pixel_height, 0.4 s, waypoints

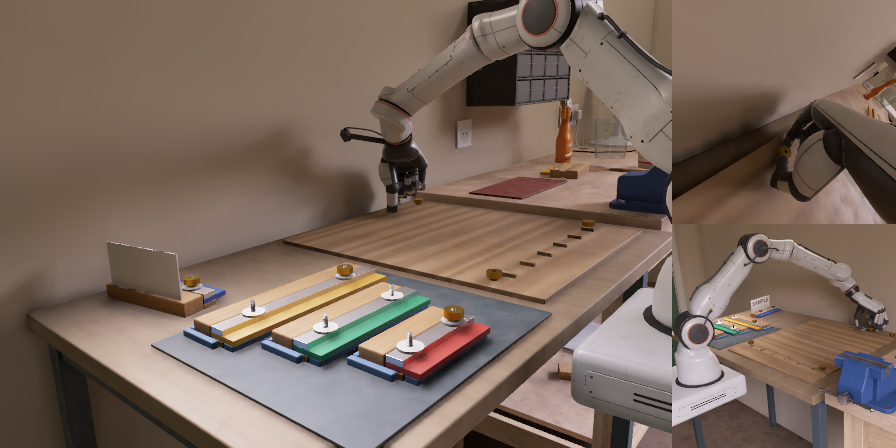R 133 310 1366, 1 100 -1, 22 1 98, 8, tips 25 46 154, 25 85 156, 9 64 89, -14 61 80, -31 59 72. Camera 317, -1 24 97, 100 4 0

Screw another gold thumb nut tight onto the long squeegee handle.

R393195047500500500492t501507498i501493497m500500500r500501499l501500500
